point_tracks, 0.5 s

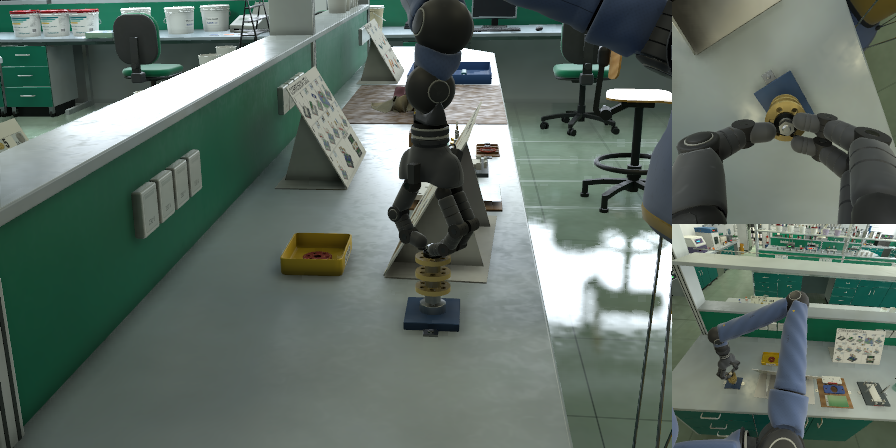R 154 42 1411, 3 95 30, 73 18 -66, 18, tips 0 -21 158, 15 19 160, -15 20 160. Camera 590, -3 -95 -30
0: (429.3, 177.5, 1.375)
1: (420.2, 246.4, 1.424)
2: (438.8, 251.1, 1.399)
3: (0.000, -0.021, 0.158)
4: (0.015, 0.019, 0.160)
5: (-0.015, 0.020, 0.160)

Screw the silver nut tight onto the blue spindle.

0: (432.0, 179.3, 1.370)
1: (420.5, 251.4, 1.405)
2: (443.3, 250.0, 1.408)
3: (0.000, -0.020, 0.158)
4: (0.015, 0.020, 0.160)
5: (-0.015, 0.019, 0.160)
